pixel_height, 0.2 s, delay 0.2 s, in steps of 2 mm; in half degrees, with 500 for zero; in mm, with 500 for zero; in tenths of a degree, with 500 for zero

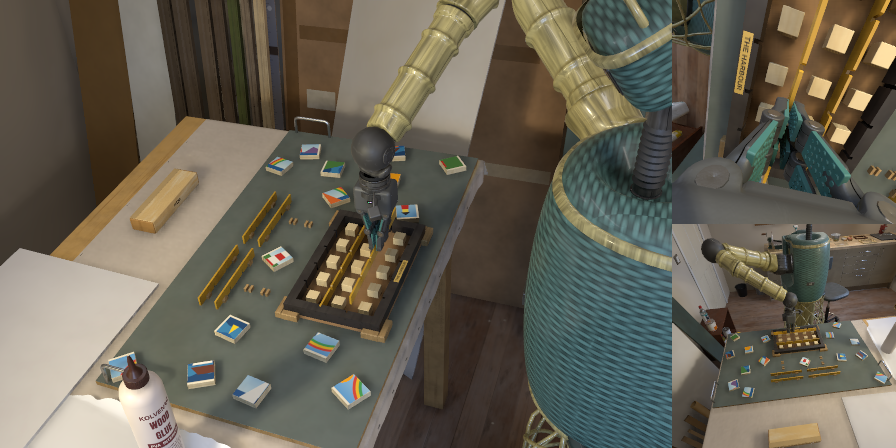R 11 1063 1250, 1 100 1, -93 0 36, 3. Base. Camera 2073, -5 63 77, 100 8 0

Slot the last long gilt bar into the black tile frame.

R374243500499500501497 B500500500
